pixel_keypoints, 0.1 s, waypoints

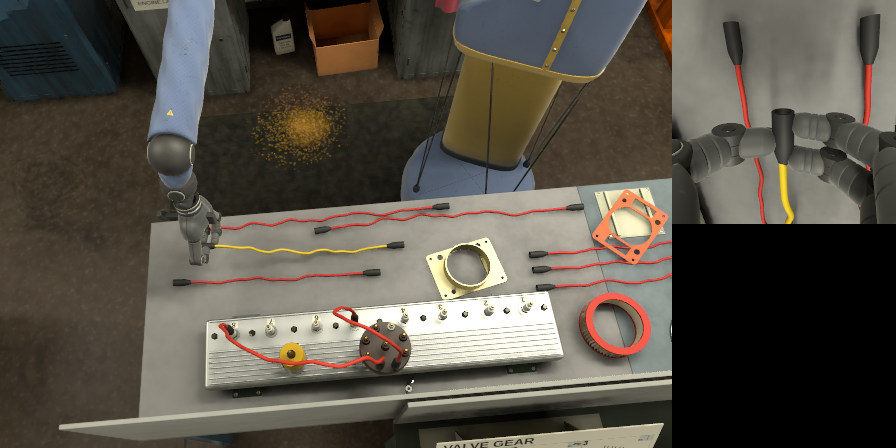R -322 60 1377, 5 56 83, 11 -83 55, 9, tips 0 -17 157, 15 14 160, -15 14 159. Base. Camera 1350, -3 -41 -91

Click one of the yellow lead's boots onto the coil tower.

R357469468367532452373525451t500521487i500480489m500482490 B500500500
